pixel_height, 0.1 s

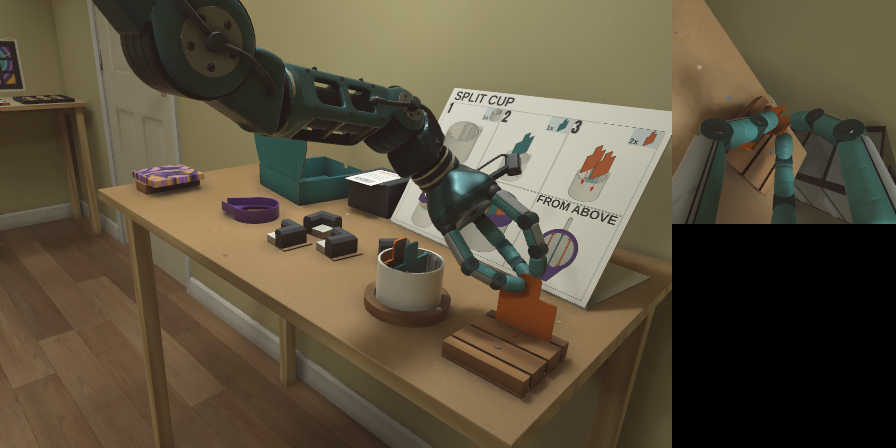R 228 246 521, 56 58 -60, -43 -41 -80, 15, tips 0 -16 153, 14 8 152, -14 8 152. Base. Camera 341, 1 34 94, 100 -2 0

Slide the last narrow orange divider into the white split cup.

R523272095500500500497t500503500i500500500m503498500
